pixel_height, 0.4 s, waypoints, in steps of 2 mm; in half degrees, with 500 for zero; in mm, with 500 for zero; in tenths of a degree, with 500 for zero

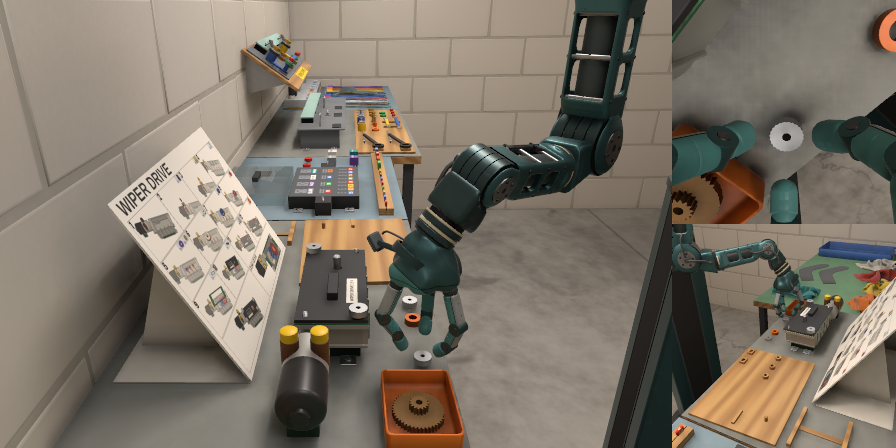R 115 434 607, 1 100 0, 97 -1 23, 41, tips 0 -29 152, 25 14 153, -25 14 153. Base. Camera 1329, -1 39 92, 100 2 0

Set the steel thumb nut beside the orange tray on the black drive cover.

R420353433500500500499t500499500i500500500m500500500
